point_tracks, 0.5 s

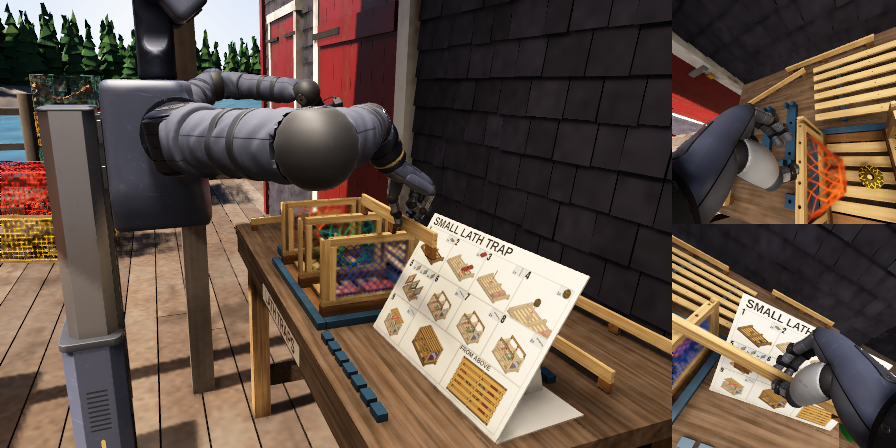R 134 -8 970, -8 89 45, 95 -7 31, 4, tips 15 36 124, 24 55 125, 5 54 125, -10 42 56, -22 42 51. L -6 -179 1463, -5 98 21, -68 12 -72, 30, tips 15 -25 124, 24 -69 126, 6 -69 125, -10 -40 66, -21 -40 59. Base. Camera 545, 2 -96 -27
0: (413.1, 160.9, 0.915)
1: (398.0, 219.2, 0.966)
2: (409.1, 218.4, 0.973)
3: (0.015, 0.036, 0.124)
4: (0.024, 0.055, 0.125)
5: (0.005, 0.054, 0.125)
6: (-0.010, 0.042, 0.056)
7: (-0.022, 0.042, 0.051)
10: (334.8, 120.9, 1.438)
11: (326.9, 162.6, 1.445)
12: (338.6, 162.1, 1.481)
13: (0.015, -0.025, 0.124)
14: (0.024, -0.069, 0.126)
15: (0.006, -0.069, 0.125)
16: (-0.010, -0.040, 0.066)
17: (-0.021, -0.040, 0.059)
base: (0.000, 0.000, 0.000)

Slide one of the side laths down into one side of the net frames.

0: (405.7, 151.8, 1.029)
1: (393.1, 203.7, 1.083)
2: (401.4, 203.2, 1.089)
3: (0.017, 0.055, 0.117)
4: (0.022, 0.046, 0.122)
5: (0.005, 0.045, 0.121)
6: (-0.011, 0.042, 0.056)
7: (-0.021, 0.042, 0.051)
10: (345.9, 119.9, 1.436)
11: (336.4, 161.4, 1.442)
12: (349.4, 161.7, 1.473)
14: (0.024, -0.070, 0.126)
15: (0.006, -0.070, 0.125)
16: (-0.010, -0.041, 0.066)
